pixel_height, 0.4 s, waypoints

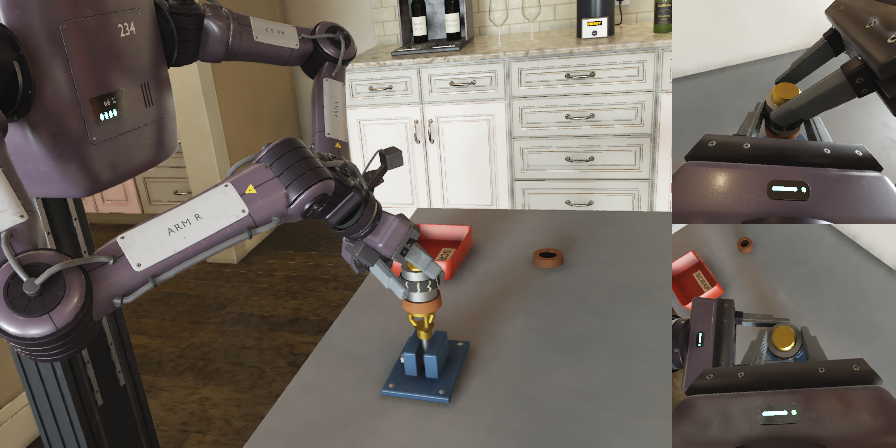R 65 404 852, 57 74 35, 52 0 -85, 47. L 63 434 854, 49 36 -80, -85 0 -52, 55. Base. Camera 582, -5 36 93, 99 13 0

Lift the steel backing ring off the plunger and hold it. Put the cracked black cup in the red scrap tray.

R417249199500500500489 L419281148500499500489 B500500500
